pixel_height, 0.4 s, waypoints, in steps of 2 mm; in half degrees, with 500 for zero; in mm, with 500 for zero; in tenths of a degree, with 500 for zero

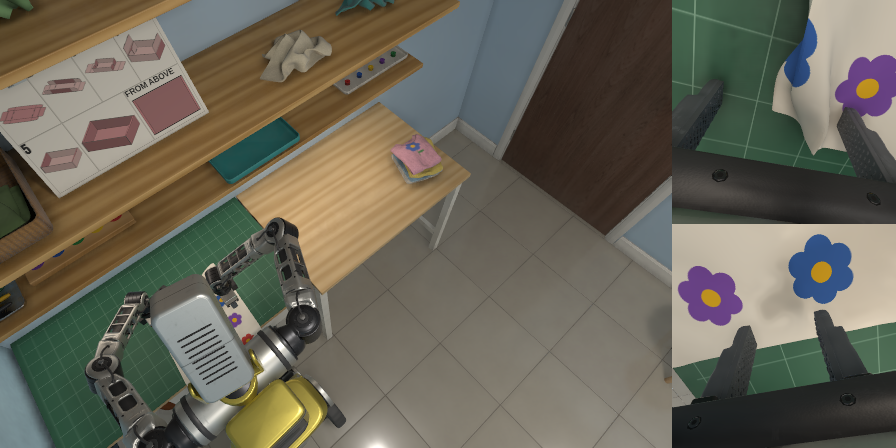R -432 1499 551, -1 100 0, -61 -1 79, 49. L -690 1530 481, 1 100 -1, 68 -2 -74, 95. Base. Camera 2303, -2 86 50, 100 3 0

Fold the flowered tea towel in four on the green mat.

R231300400500501500500 L159318385500500500514 B500500500
